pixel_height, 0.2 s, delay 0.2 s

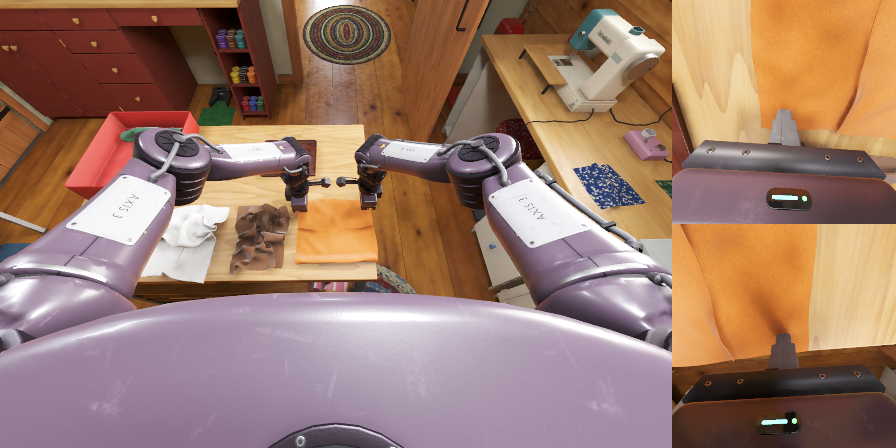R 102 735 455, 0 100 4, -3 -4 100, 0. L -116 735 446, 0 100 4, 4 4 -100, 0. Base. Head 0 63. Camera 748, 0 89 46, 100 0 0

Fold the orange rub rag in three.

R364204023500500500500 L302206024500500500500 B500500500 E500500
